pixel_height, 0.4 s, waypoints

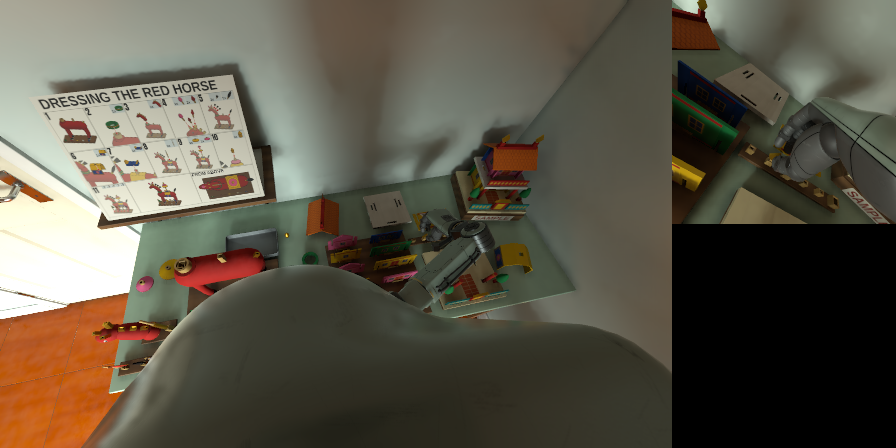R 347 852 445, -1 100 6, -19 -6 98, 14, tips 20 39 149, 30 73 150, 8 73 150, -13 48 79. Base. Head -19 60. Camera 910, 0 87 49, 100 0 0

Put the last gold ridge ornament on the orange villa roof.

R425234037500500500486t500507500i500493500m500492500r500500500 B500500500
